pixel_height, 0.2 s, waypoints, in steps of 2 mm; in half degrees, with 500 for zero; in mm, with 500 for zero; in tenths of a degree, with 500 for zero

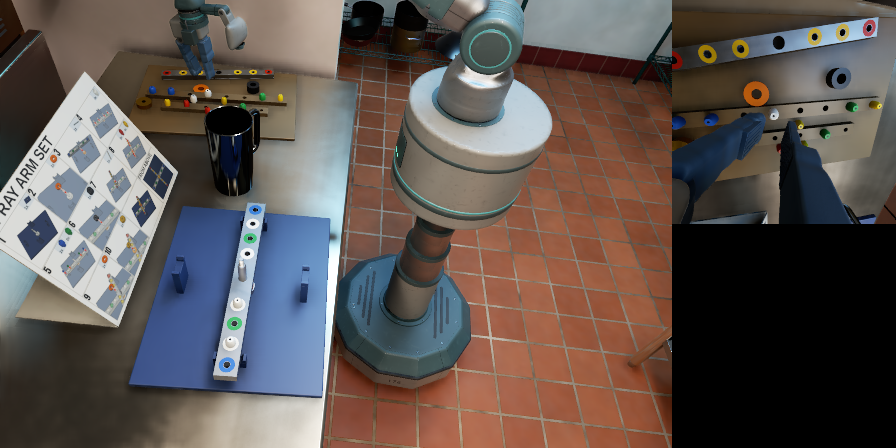R -267 785 1162, 15 99 -5, 94 -16 -30, 25. Base. Camera 1777, 7 76 64, 100 -10 0

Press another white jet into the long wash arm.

R208078484500500500500 B500500500
